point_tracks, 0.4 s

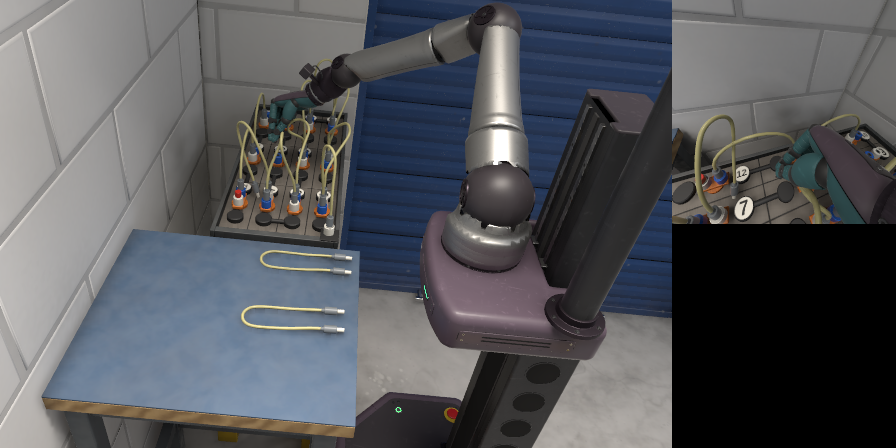R -151 -212 1352, -39 90 19, -77 -43 47, 0, tips 13 44 125, 17 52 126, 6 45 63, -10 43 56, -22 42 51. Base. Camera 792, 9 -79 -61
0: (291.3, 88.5, 1.329)
1: (275.6, 136.9, 1.347)
2: (269.7, 133.9, 1.356)
3: (0.013, 0.044, 0.125)
4: (0.017, 0.052, 0.126)
5: (0.006, 0.045, 0.063)
6: (-0.010, 0.043, 0.056)
7: (-0.022, 0.042, 0.051)
base: (0.000, 0.000, 0.000)

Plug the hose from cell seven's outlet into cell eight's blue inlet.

0: (288.5, 87.8, 1.323)
1: (273.9, 136.8, 1.342)
2: (268.1, 134.0, 1.352)
3: (0.017, 0.063, 0.117)
4: (0.020, 0.034, 0.117)
5: (0.006, 0.045, 0.065)
6: (-0.010, 0.042, 0.058)
7: (-0.021, 0.041, 0.052)
